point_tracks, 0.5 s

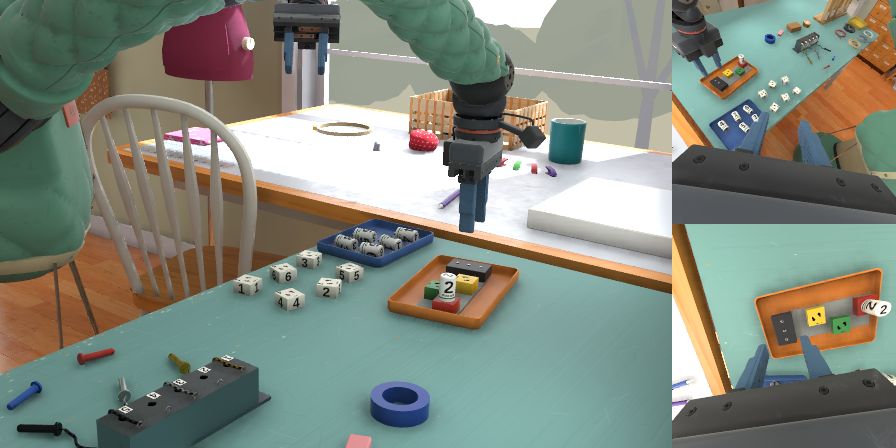R 198 -8 1209, 0 95 31, -43 28 -86, 45. L -50 -259 1359, -1 84 -54, -100 -2 -1, 42. Camera 1193, 2 -95 -30
0: (476.5, 136.4, 1.172)
1: (478.1, 211.6, 1.237)
2: (464.9, 223.9, 1.182)
10: (306.5, 12.0, 1.423)
11: (285.2, 63.6, 1.358)
12: (323.0, 64.6, 1.359)

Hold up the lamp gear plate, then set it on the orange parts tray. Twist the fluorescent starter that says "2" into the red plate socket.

0: (478.5, 111.2, 1.161)
1: (479.9, 188.4, 1.227)
2: (466.6, 199.7, 1.171)
10: (306.7, 12.1, 1.423)
11: (285.4, 63.6, 1.359)
12: (323.1, 64.7, 1.359)
